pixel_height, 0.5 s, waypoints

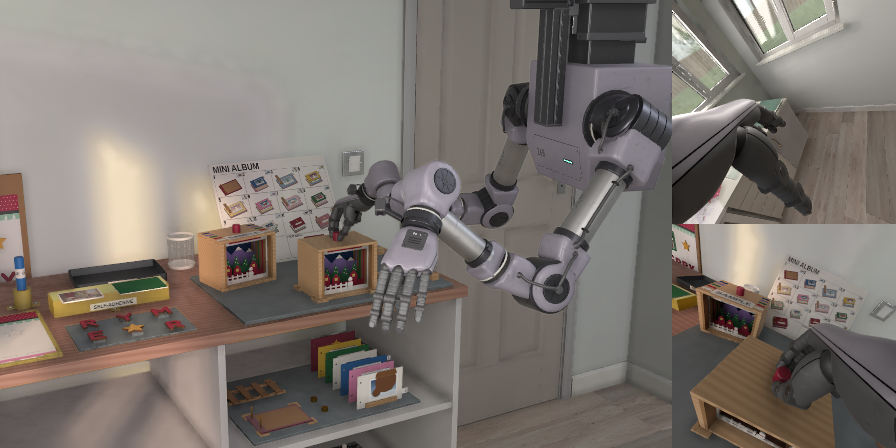R 4 580 2156, -29 96 -4, -49 -11 86, 16, tips 16 34 123, 22 65 126, 5 65 125, -12 43 56, -28 40 50. L 84 457 1228, -13 99 -6, 31 10 94, 96, tips 15 12 123, 26 -105 124, 5 -106 125, -16 -106 122, -40 -102 103. Base. Camera 747, 0 25 97, 100 0 0

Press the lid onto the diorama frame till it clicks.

R341218215499500499517t499489501i501508499m500510500r500499504l500499503 L390312291 B500500500
